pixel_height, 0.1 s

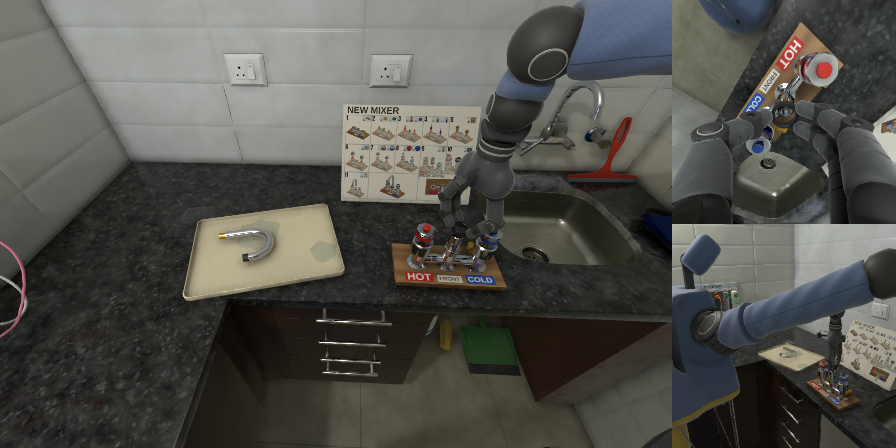R 286 453 467, 0 100 0, -51 0 86, 28, tips 0 -27 176, 15 24 178, -15 24 178. Base. Head -6 44. Camera 619, 0 70 72, 100 0 0

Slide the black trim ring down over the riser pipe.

R461226156500500500485t500507498i500494498m500494498 B500500500 E501500
